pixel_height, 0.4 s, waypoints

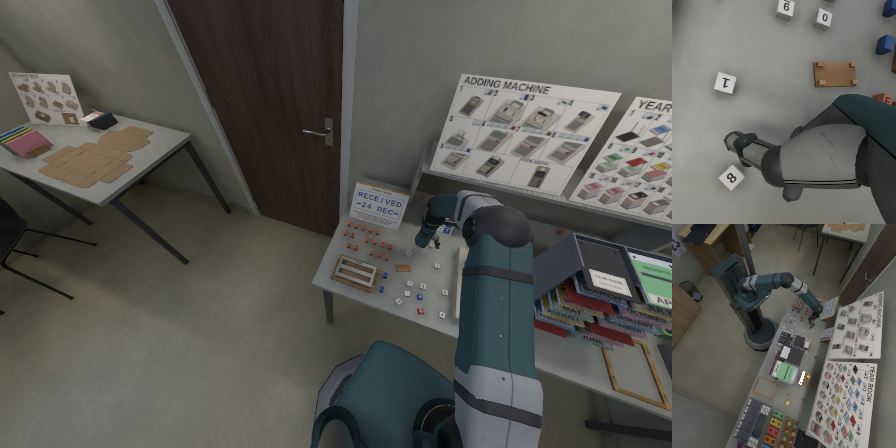R 380 793 497, 45 80 40, -59 60 -53, 0, tips 64 45 113, 21 47 121, 6 38 105. Base. Camera 851, 0 81 59, 100 0 0

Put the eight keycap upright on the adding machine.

R428240017500527500500t501500500i500500501 B500500500
